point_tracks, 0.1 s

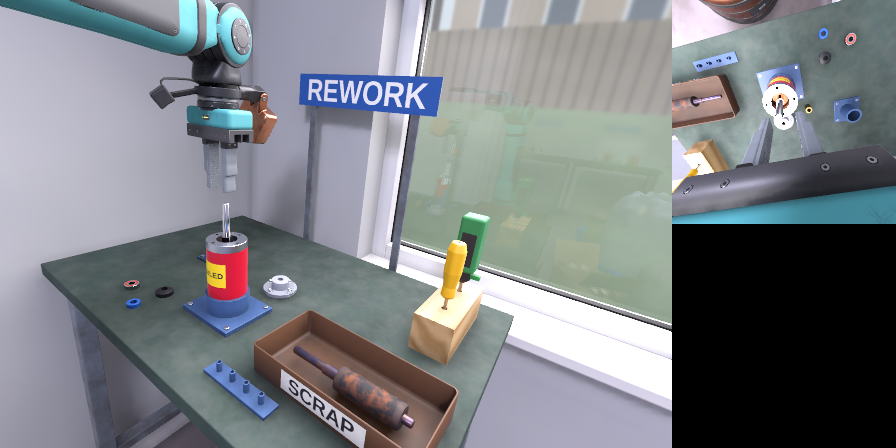R -197 -71 580, -8 94 33, -81 -26 53, 32. Camera 1168, 9 -94 -32
0: (217.7, 107.8, 0.540)
1: (229.6, 184.6, 0.566)
2: (210.7, 178.9, 0.593)

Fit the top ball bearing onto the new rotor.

0: (194.2, 114.0, 0.556)
1: (206.6, 188.6, 0.581)
2: (189.1, 182.8, 0.608)
